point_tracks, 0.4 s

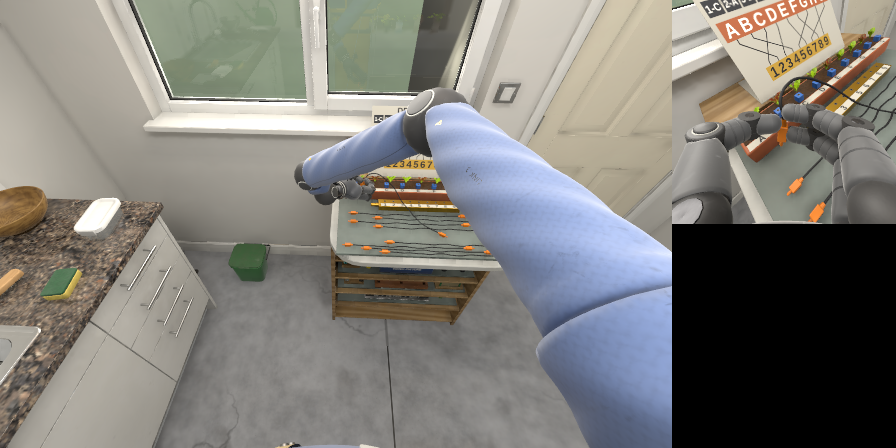R 112 -164 1135, 55 -25 80, 69 67 -27, 2, tips 0 -14 158, 15 7 159, -15 13 160. Base. Camera 1712, 0 -68 -73
0: (347.9, 185.7, 1.039)
1: (361.5, 179.5, 1.138)
2: (365.5, 183.0, 1.132)
3: (0.000, -0.014, 0.158)
4: (0.015, 0.007, 0.159)
5: (-0.015, 0.013, 0.160)
base: (0.000, 0.000, 0.000)

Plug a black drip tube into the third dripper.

0: (370.5, 185.0, 1.075)
1: (378.3, 170.0, 1.162)
2: (382.9, 171.7, 1.157)
3: (0.000, -0.006, 0.153)
4: (0.015, 0.002, 0.156)
5: (-0.015, 0.005, 0.157)
base: (0.000, 0.000, 0.001)
